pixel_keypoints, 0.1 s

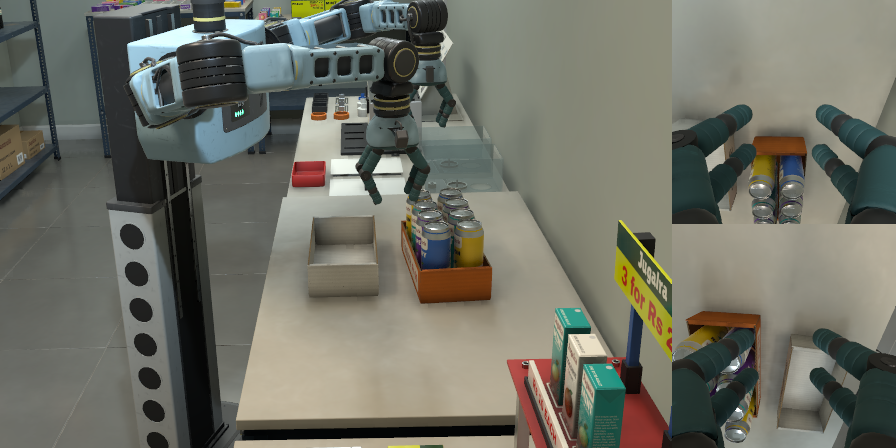R 96 -55 1423, 4 93 36, -99 8 -11, 45, tips 19 -31 131, 19 30 131, -19 30 131, -19 -30 131. L 196 -226 1839, 3 93 36, 100 -5 5, 49, tips 19 32 131, 19 -32 131, -19 -32 131, -19 32 131. Base. Camera 699, -3 -93 -36

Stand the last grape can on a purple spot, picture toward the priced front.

R549345485569449486529453485t500500500i500500500m500500500r500500500 L589261500605342500571344500t500500500i500500500m500500500r500500500 B500500500
